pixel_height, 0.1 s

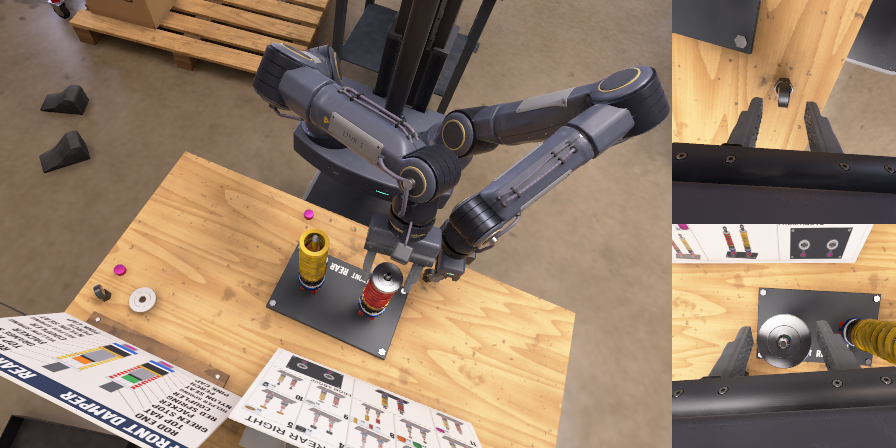R 146 678 243, -10 93 -36, -97 0 26, 64. L 294 842 332, 0 100 0, 21 0 98, 42. Base. Camera 916, 7 89 45, 100 -8 0

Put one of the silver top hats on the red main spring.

R386277240500500500509 L436266074500500500500 B500500500
